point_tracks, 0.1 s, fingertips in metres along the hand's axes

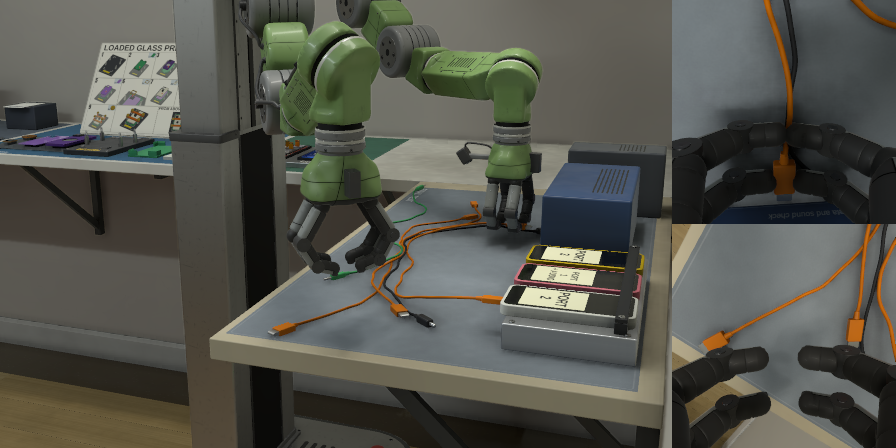R 8 57 1042, 2 96 27, 95 -10 29, 19, tips 18 -17 131, 18 17 131, -18 18 130, -18 -18 131. L 287 11 1409, 2 96 27, 46 -24 85, 0, tips 18 8 130, 18 -6 130, -18 -12 129, -18 14 129. Base. Camera 1251, -2 -96 -26
0: (339.9, 174.1, 1.010)
1: (326.9, 271.2, 1.036)
2: (356.6, 267.6, 1.047)
3 thumb: (0.018, -0.017, 0.131)
4 index: (0.018, 0.017, 0.131)
5 middle: (-0.018, 0.018, 0.130)
6 ring: (-0.018, -0.018, 0.131)
10: (509.8, 158.9, 1.377)
11: (508.9, 228.2, 1.418)
12: (505.4, 231.2, 1.401)
13 thumb: (0.018, 0.008, 0.130)
14 index: (0.018, -0.006, 0.130)
15 middle: (-0.018, -0.012, 0.129)
16 ring: (-0.018, 0.014, 0.129)
base: (0.000, 0.000, 0.000)

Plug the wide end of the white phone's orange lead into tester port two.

0: (339.7, 173.9, 1.010)
1: (326.6, 271.1, 1.036)
2: (356.6, 267.4, 1.048)
3 thumb: (0.018, -0.018, 0.131)
6 ring: (-0.018, -0.018, 0.130)
10: (516.4, 145.2, 1.390)
11: (514.8, 214.3, 1.431)
12: (512.4, 217.2, 1.413)
13 thumb: (0.018, -0.006, 0.120)
14 index: (0.018, 0.016, 0.113)
15 middle: (-0.018, 0.008, 0.115)
16 ring: (-0.018, -0.006, 0.116)
